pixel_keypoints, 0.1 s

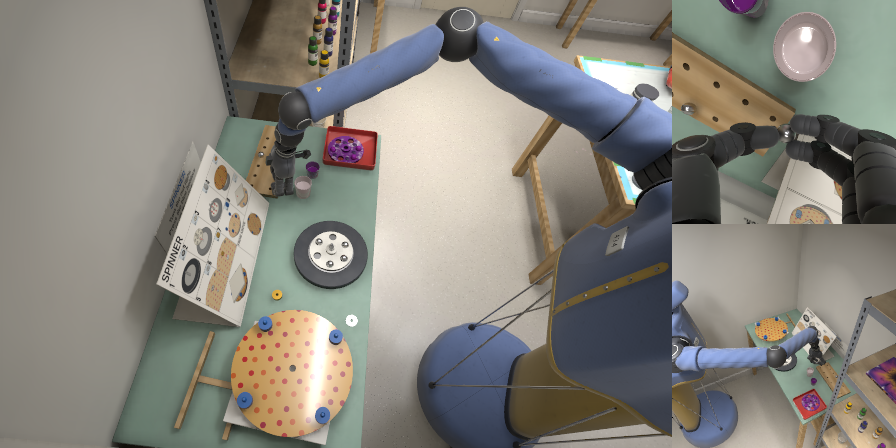R -190 -133 1281, -25 42 87, 30 89 -34, 8, tips 0 -17 158, 15 15 160, -15 13 159. Base. Camera 1114, 6 -52 -85

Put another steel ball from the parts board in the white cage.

R453426477449453478450461480t500505498i500490494m500494497 B500500500
